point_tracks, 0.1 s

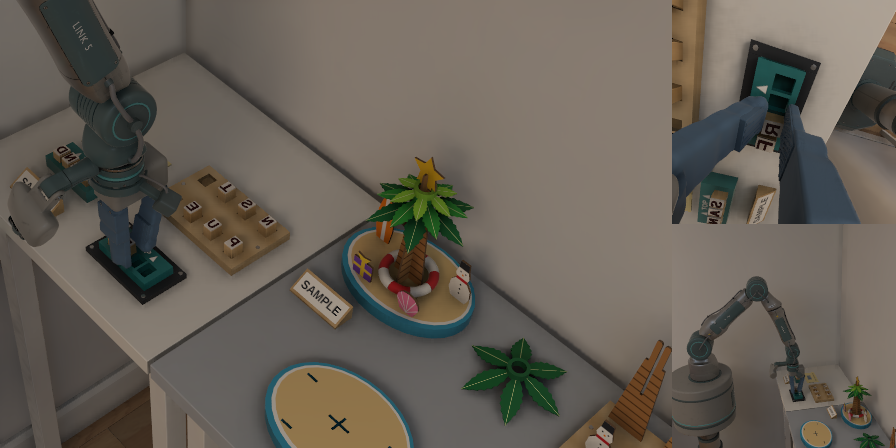R -271 36 1434, -8 69 72, -71 47 -53, 18. Camera 1928, 9 -69 -71
0: (118.2, 184.3, 1.348)
1: (135.4, 244.1, 1.445)
2: (111.1, 258.5, 1.424)

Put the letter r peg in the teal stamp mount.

0: (118.3, 184.4, 1.348)
1: (138.6, 242.5, 1.447)
2: (107.9, 260.6, 1.422)
